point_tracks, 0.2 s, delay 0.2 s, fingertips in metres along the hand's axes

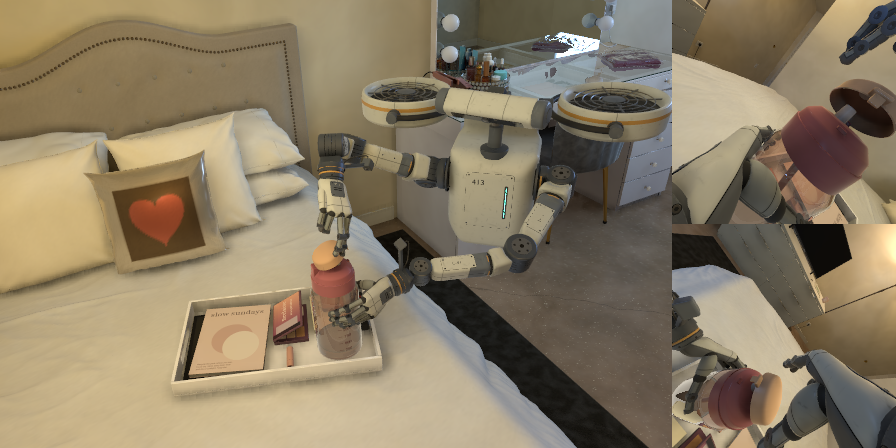R -13 35 1242, -27 89 37, 36 45 -82, 96, tips 15 -12 123, 24 105 125, 6 106 125, -10 40 66, -22 39 60. L 6 188 1327, -93 12 35, 24 -52 82, 96, tips 15 17 121, 21 -113 120, 4 -112 121, -13 -111 120, -28 -103 103. Camera 1631, -8 -86 -51
0: (343.7, 191.7, 1.197)
1: (321.2, 226.8, 1.289)
2: (338.6, 250.2, 1.194)
3 thumb: (0.015, -0.012, 0.123)
4 index: (0.024, 0.105, 0.125)
5 middle: (0.006, 0.106, 0.125)
6 ring: (-0.010, 0.040, 0.066)
7 little: (-0.022, 0.039, 0.060)
10: (383.1, 293.8, 1.285)
11: (342.5, 283.4, 1.374)
12: (331.7, 312.6, 1.279)
13 thumb: (0.015, 0.017, 0.121)
14 index: (0.021, -0.113, 0.120)
15 middle: (0.004, -0.112, 0.121)
16 ring: (-0.013, -0.111, 0.120)
17 little: (-0.028, -0.103, 0.103)

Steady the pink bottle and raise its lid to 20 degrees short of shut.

0: (349.4, 167.5, 1.173)
1: (326.0, 204.9, 1.265)
2: (344.1, 227.1, 1.170)
3 thumb: (0.016, -0.012, 0.123)
4 index: (0.024, 0.105, 0.124)
7 little: (-0.021, 0.039, 0.059)
10: (383.1, 293.8, 1.285)
11: (342.5, 283.4, 1.374)
12: (331.7, 312.7, 1.279)
13 thumb: (0.010, -0.007, 0.124)
14 index: (0.021, -0.102, 0.124)
15 middle: (0.004, -0.106, 0.122)
16 ring: (-0.012, -0.104, 0.122)
17 little: (-0.027, -0.097, 0.106)
